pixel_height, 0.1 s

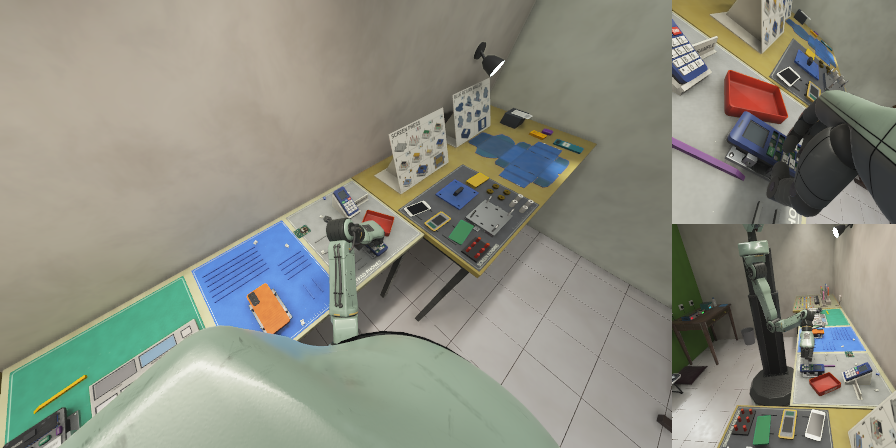R 122 740 489, 8 100 5, 81 -10 57, 6, tips 23 38 131, 24 74 131, 8 53 89, -14 49 80. Base. Head 40 52. Camera 805, 0 78 62, 100 0 0

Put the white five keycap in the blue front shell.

R353243060499495502499t499501498i500499500m500500500r500500499 B500500500
